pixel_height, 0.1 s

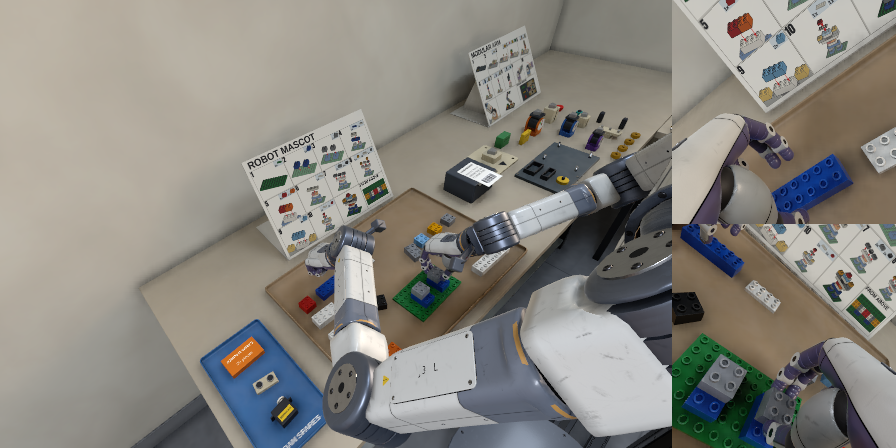R 194 729 589, 0 100 0, -68 0 73, 26, tips 15 27 124, 24 67 126, 6 67 125, -10 42 56, -22 42 51. L -70 729 595, 0 100 0, 69 0 -72, 49, tips 14 -15 124, 24 -78 126, 6 -79 125, -10 -41 66, -22 -39 59. Base. Camera 784, -5 68 73, 100 8 0

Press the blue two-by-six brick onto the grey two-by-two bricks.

R436271054500500500485t503529489i498483495m500486495r500500500l500500500 L330274054500500500501t500500500i500500500m500500500r500500500l500500499 B500500500
